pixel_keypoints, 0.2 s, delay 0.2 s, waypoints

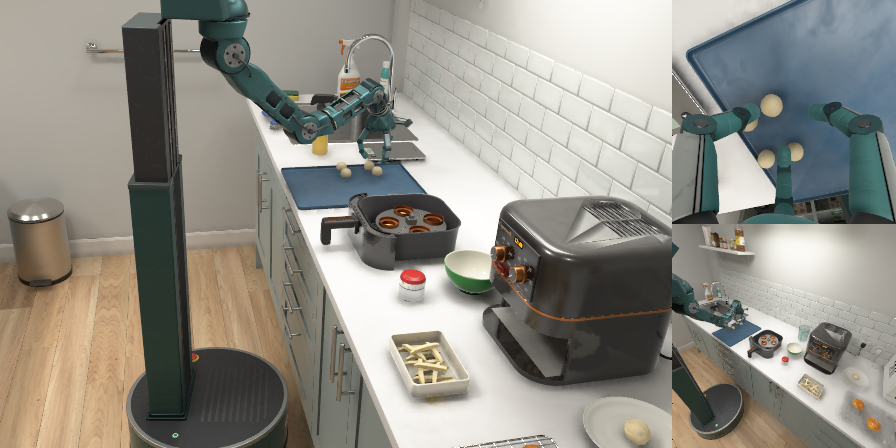R 139 -228 2283, -5 90 44, -59 33 -74, 63, tips 0 -40 152, 35 20 152, -34 20 152. Base. Camera 878, 5 -90 -44

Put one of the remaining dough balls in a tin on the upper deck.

R542355513547400514533411511t500500500i500500500m499500500 B500500500
